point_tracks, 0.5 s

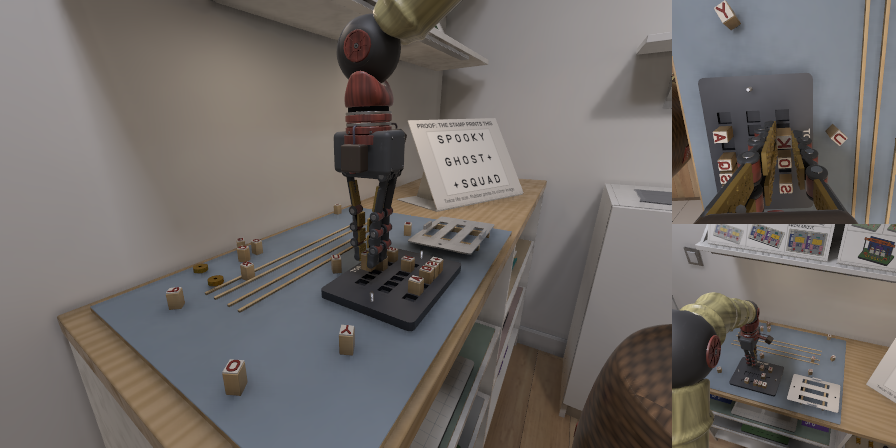R 51 40 488, 3 95 31, -80 -16 58, 17. Camera 261, -3 -95 -31
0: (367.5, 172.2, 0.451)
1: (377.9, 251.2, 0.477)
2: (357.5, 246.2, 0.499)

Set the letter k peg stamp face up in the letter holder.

0: (367.8, 177.6, 0.452)
1: (376.4, 255.8, 0.479)
2: (359.3, 251.3, 0.498)
